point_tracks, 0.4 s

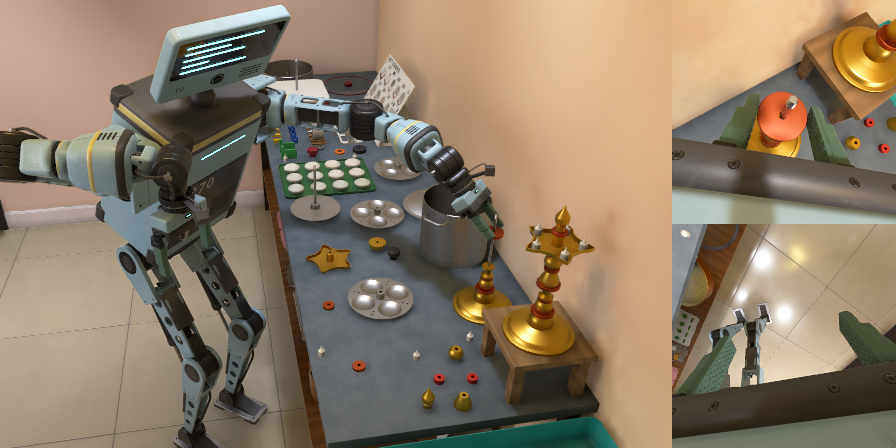R -310 66 1358, 0 84 54, -54 45 -71, 110. L 403 13 1679, 60 79 6, -55 47 -69, 51. Base. Camera 1169, 0 -84 -54
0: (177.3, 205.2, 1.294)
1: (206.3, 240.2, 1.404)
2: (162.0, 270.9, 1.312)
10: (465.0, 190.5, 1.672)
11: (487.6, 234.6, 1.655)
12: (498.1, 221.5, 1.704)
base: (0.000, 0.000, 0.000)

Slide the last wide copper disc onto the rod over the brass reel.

0: (177.4, 205.3, 1.294)
1: (206.3, 240.3, 1.404)
2: (162.0, 271.0, 1.312)
10: (462.2, 216.4, 1.713)
11: (484.6, 258.9, 1.700)
12: (493.6, 247.1, 1.742)
